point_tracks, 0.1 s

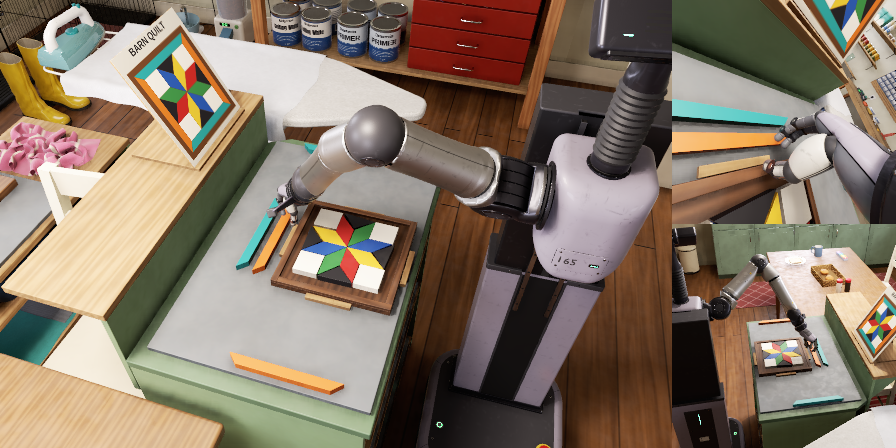R -106 -19 1308, 0 70 71, -44 -64 63, 27, tips 13 19 104, 20 59 105, 5 59 105, -8 34 56. Base. Camera 1846, 0 -70 -71
0: (285.5, 174.7, 1.222)
1: (292.7, 221.4, 1.293)
2: (284.7, 208.3, 1.323)
3: (0.013, 0.019, 0.104)
4: (0.020, 0.059, 0.105)
5: (0.005, 0.059, 0.105)
6: (-0.008, 0.034, 0.056)
base: (0.000, 0.000, 0.000)

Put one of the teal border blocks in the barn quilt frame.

0: (271.3, 174.8, 1.222)
1: (282.4, 220.1, 1.296)
2: (268.7, 209.9, 1.319)
